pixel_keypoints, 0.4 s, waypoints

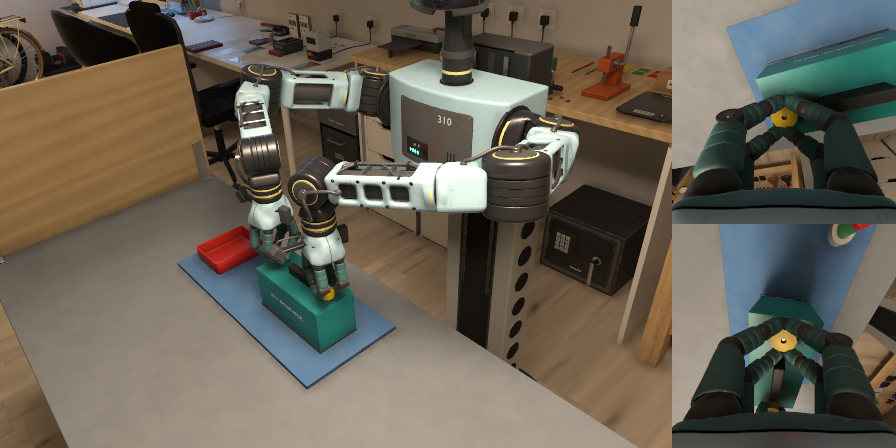R -117 61 1095, 9 84 53, 65 -45 61, 0, tips 19 -8 130, 19 8 131, -19 7 130, -19 -8 131. L -17 119 990, 8 84 54, -42 -46 78, 0, tips 19 7 129, 19 -6 129, -19 -5 129, -19 4 128. Base. Camera 753, -8 -84 -53

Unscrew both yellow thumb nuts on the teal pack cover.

R432468501439549499444541502t499501500i500498499m500498499r500503498 L483515501486593499493600502t499493497i500514493m500513493r500488493 B500501500
